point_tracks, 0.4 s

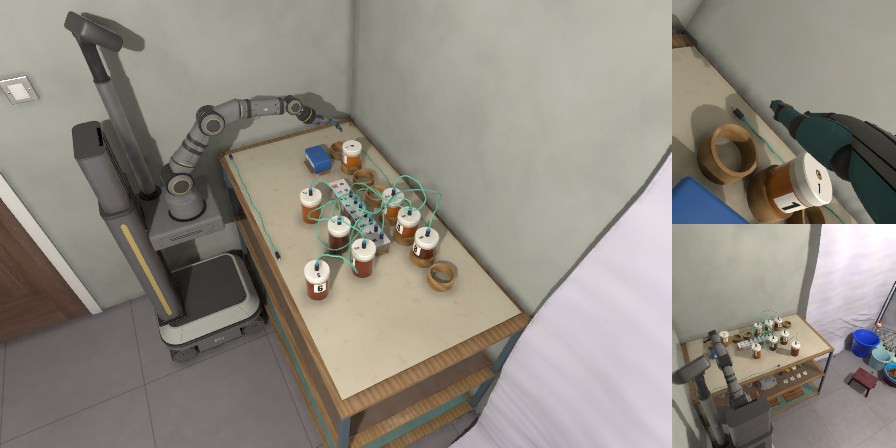R -43 -374 1775, 17 68 71, 92 -37 14, 17, tips 57 74 72, 26 100 98, 5 107 103. Base. Camera 1187, 0 -68 -73
0: (319.1, 108.9, 1.690)
1: (320.6, 135.4, 1.773)
2: (328.8, 132.4, 1.778)
3: (0.057, 0.074, 0.072)
4: (0.026, 0.100, 0.098)
5: (0.005, 0.107, 0.103)
base: (0.000, 0.000, 0.000)

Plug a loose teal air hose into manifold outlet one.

0: (316.8, 114.7, 1.711)
1: (317.5, 135.4, 1.815)
2: (325.6, 132.7, 1.816)
3: (0.058, 0.074, 0.072)
5: (0.005, 0.107, 0.102)
